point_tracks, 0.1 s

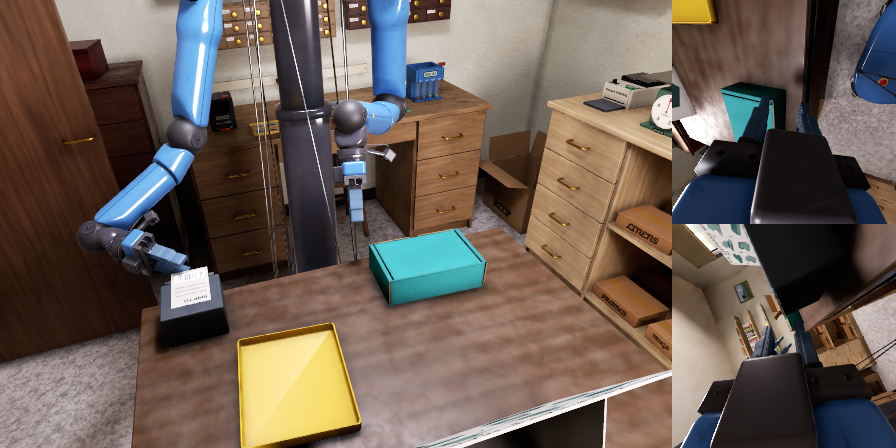R -335 90 986, 94 28 -22, -3 68 73, 30. L 46 -21 1055, 7 99 15, -3 -14 99, 40. Base. Camera 1536, -5 -84 -54
0: (133.2, 248.7, 1.012)
1: (177.3, 257.6, 0.967)
2: (182.3, 271.8, 1.004)
10: (351.7, 161.6, 1.037)
11: (354.1, 212.4, 1.085)
12: (356.0, 215.6, 1.025)
base: (0.000, 0.000, 0.000)

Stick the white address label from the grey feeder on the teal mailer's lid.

0: (138.3, 250.2, 1.008)
1: (184.2, 263.5, 0.975)
2: (186.2, 269.2, 0.989)
10: (352.2, 161.7, 1.037)
11: (354.4, 212.4, 1.085)
12: (356.4, 215.7, 1.025)
